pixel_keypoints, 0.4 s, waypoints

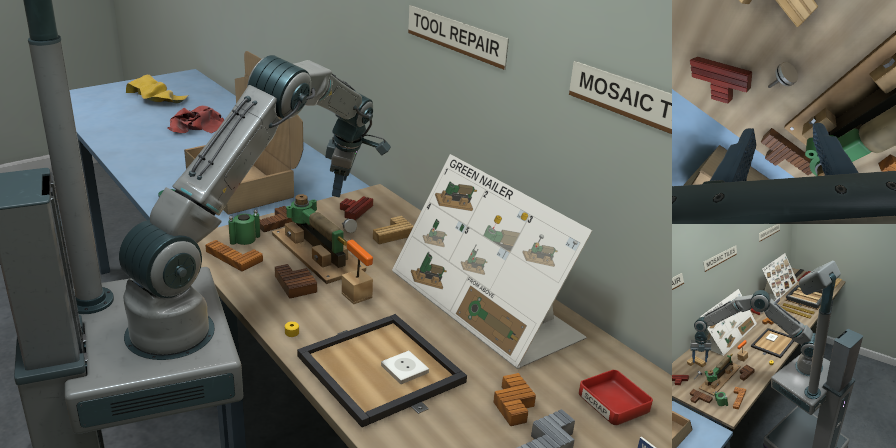R 9 -99 1944, -14 73 67, -23 63 -74, 57. Base. Camera 980, 0 -88 -48

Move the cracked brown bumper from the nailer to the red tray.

R486372498480426493486450490
